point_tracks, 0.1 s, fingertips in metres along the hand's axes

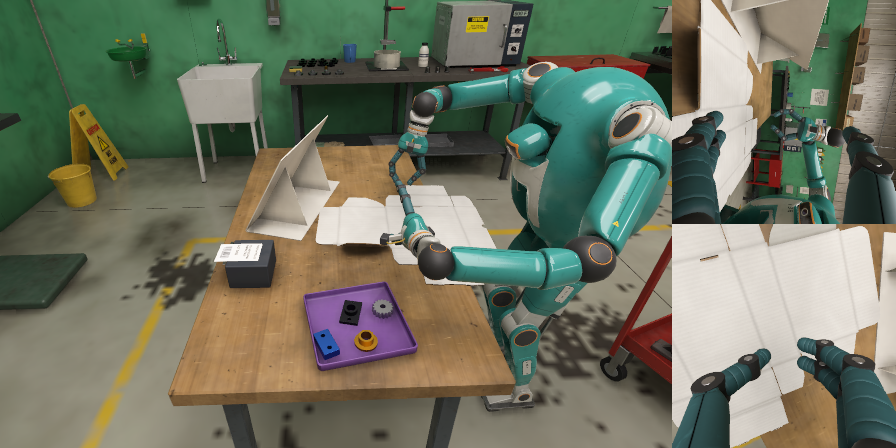R 216 -144 1248, -20 89 41, -94 -29 16, 28, tips 0 -23 145, 12 23 146, -12 22 146. L 158 -30 990, -19 -46 87, -3 -88 -47, 126, tips 0 75 145, 12 -74 147, -12 -74 147. Base. Camera 1495, -2 -84 -54
0: (413.0, 141.3, 1.199)
1: (409.7, 179.9, 1.244)
2: (395.0, 175.8, 1.252)
3 thumb: (0.000, -0.023, 0.145)
4 index: (0.012, 0.023, 0.146)
5 middle: (-0.012, 0.022, 0.146)
10: (414.4, 233.9, 0.885)
11: (398.4, 184.4, 0.955)
12: (396.1, 236.1, 1.024)
13 thumb: (0.000, 0.075, 0.145)
14 index: (0.012, -0.074, 0.147)
15 middle: (-0.012, -0.074, 0.147)
base: (0.000, 0.000, 0.000)

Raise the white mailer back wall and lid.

0: (426.5, 144.8, 1.193)
1: (422.9, 183.2, 1.241)
2: (408.8, 181.0, 1.230)
3 thumb: (0.000, -0.024, 0.145)
4 index: (0.012, 0.022, 0.146)
5 middle: (-0.012, 0.023, 0.146)
10: (414.3, 233.7, 0.885)
11: (398.3, 184.3, 0.955)
12: (396.0, 236.0, 1.024)
